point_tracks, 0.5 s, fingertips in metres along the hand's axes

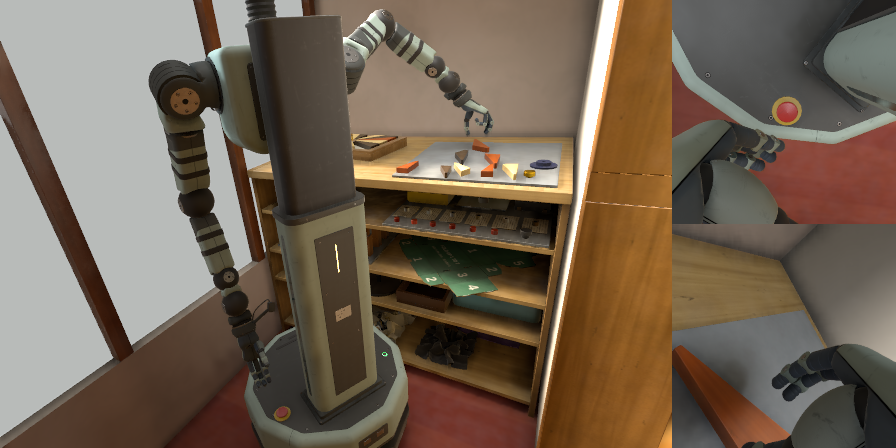R 502 -329 1286, 12 91 39, 97 -3 -23, 47, tips 13 9 105, 20 69 106, 5 69 105, -9 34 56. L -183 392 957, 52 62 -58, 11 -73 -68, 81, tips 13 10 103, 18 -89 104, 3 -90 105, -11 -90 102. Base. Camera 1144, -10 -91 -40
0: (477.4, 94.9, 1.238)
1: (466.3, 131.2, 1.293)
2: (486.2, 129.5, 1.278)
3 thumb: (0.013, 0.009, 0.105)
4 index: (0.020, 0.069, 0.106)
5 middle: (0.005, 0.069, 0.105)
6 ring: (-0.009, 0.034, 0.056)
10: (248.1, 334.9, 1.026)
11: (265.3, 362.5, 0.922)
12: (265.9, 379.6, 0.991)
13 thumb: (0.013, 0.010, 0.103)
14 index: (0.018, -0.089, 0.104)
15 middle: (0.003, -0.090, 0.105)
16 ring: (-0.011, -0.090, 0.102)
base: (0.000, 0.000, 0.000)

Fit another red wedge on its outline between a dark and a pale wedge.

0: (478.1, 106.4, 1.256)
1: (467.2, 141.6, 1.311)
2: (486.2, 140.4, 1.296)
3 thumb: (0.013, 0.011, 0.105)
4 index: (0.020, 0.068, 0.106)
5 middle: (0.005, 0.068, 0.105)
6 ring: (-0.008, 0.034, 0.055)
10: (248.2, 334.9, 1.026)
11: (265.4, 362.5, 0.922)
12: (266.0, 379.5, 0.991)
